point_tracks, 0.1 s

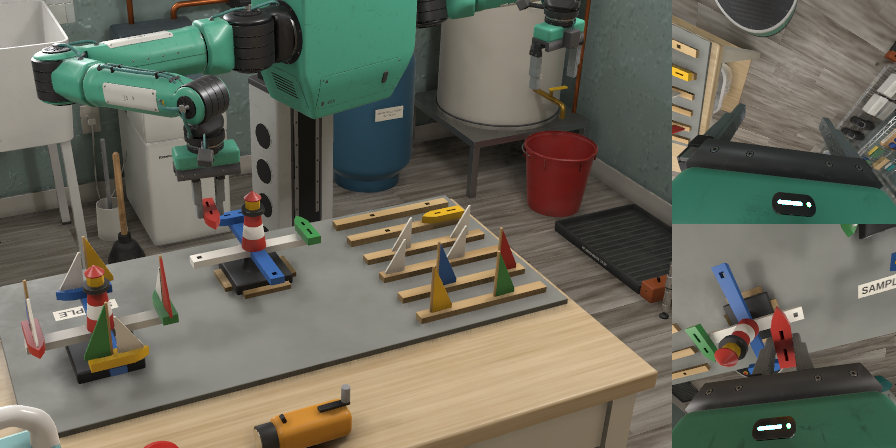R -225 -27 1763, 0 87 49, -95 15 -26, 26. L 464 -313 2111, -1 87 49, 78 -30 54, 110. Base. Camera 1833, 1 -88 -48
0: (204.5, 146.7, 1.705)
1: (221.2, 206.2, 1.769)
2: (196.0, 209.8, 1.757)
10: (558.9, 21.5, 2.052)
11: (572.3, 69.6, 2.146)
12: (531.8, 82.9, 2.076)
base: (0.000, 0.000, 0.000)

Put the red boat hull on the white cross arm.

0: (195.2, 168.7, 1.711)
1: (204.8, 228.2, 1.772)
2: (193.8, 230.3, 1.765)
10: (558.9, 21.5, 2.052)
11: (572.4, 69.7, 2.146)
12: (531.9, 83.0, 2.076)
